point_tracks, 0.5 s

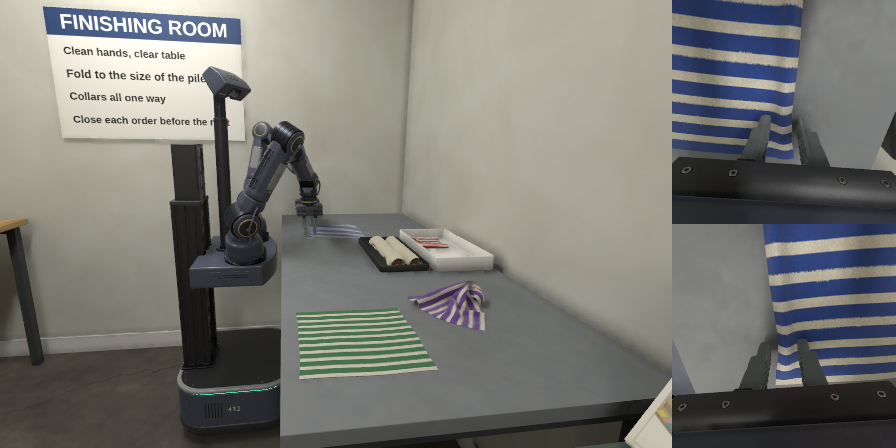R -113 32 1567, 1 97 23, 99 -5 14, 29. L -134 1 1699, 1 97 22, -99 4 -14, 29. Base. Camera 401, 1 -97 -22
0: (308.2, 203.3, 1.540)
1: (303.5, 230.6, 1.564)
2: (314.6, 230.1, 1.571)
10: (306.1, 198.2, 1.672)
11: (301.7, 223.4, 1.696)
12: (312.0, 223.0, 1.702)
base: (0.000, 0.000, 0.000)

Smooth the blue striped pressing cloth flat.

0: (308.4, 205.0, 1.542)
1: (303.6, 232.3, 1.566)
2: (314.8, 231.7, 1.573)
10: (306.1, 199.9, 1.673)
11: (301.7, 225.1, 1.697)
12: (312.0, 224.6, 1.704)
